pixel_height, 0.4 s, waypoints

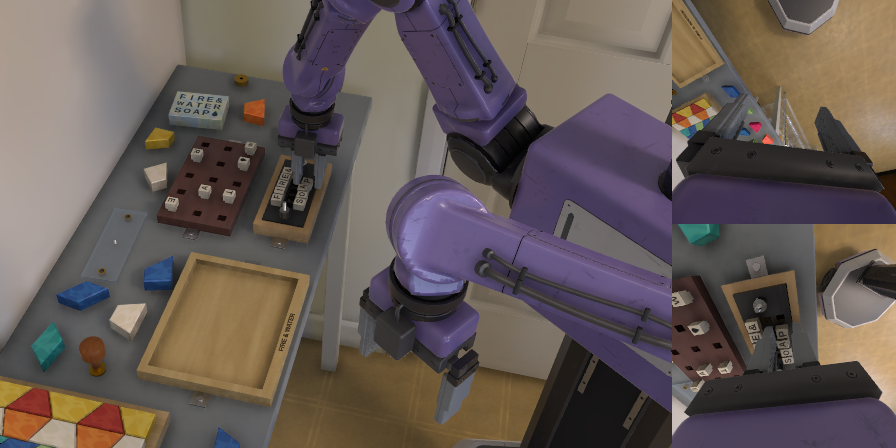R 1 923 1018, -1 100 0, 98 1 -21, 25. L 107 693 478, 0 100 0, 68 0 -73, 94. Camera 973, 4 71 70, 100 -5 0

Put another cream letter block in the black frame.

R306173055500500499501 L405372279500500500500
